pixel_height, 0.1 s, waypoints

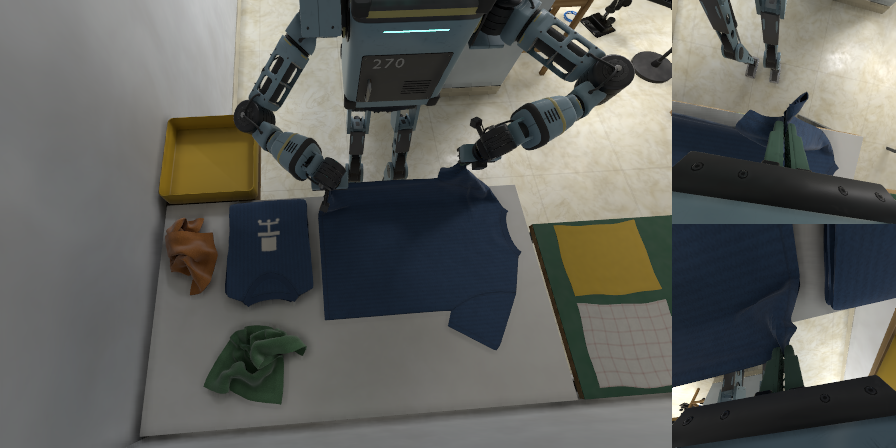R -13 996 508, -1 96 29, -100 1 -5, 4. L 427 923 565, -2 96 29, 100 0 5, 4. Base. Camera 1114, 1 94 35, 100 -1 0

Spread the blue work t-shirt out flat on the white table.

R329194123514500500501 L469175203507500500501 B500500500
